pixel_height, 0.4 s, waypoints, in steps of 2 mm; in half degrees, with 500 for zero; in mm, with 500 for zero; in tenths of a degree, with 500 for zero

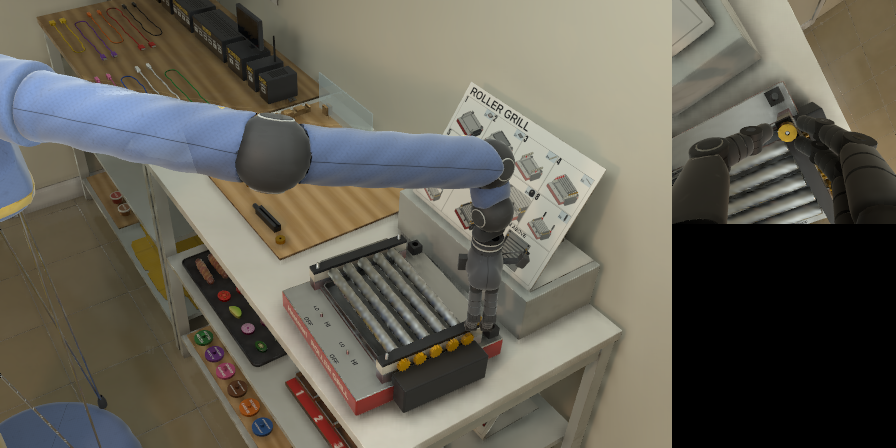R 286 1141 1118, 0 100 0, -5 1 -100, 29, tips 0 -26 177, 15 25 178, -15 25 179. Base. Camera 2160, 0 63 78, 100 0 0

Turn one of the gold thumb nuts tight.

R474312509500449500499t500500500i500500500m500500500 B500500500
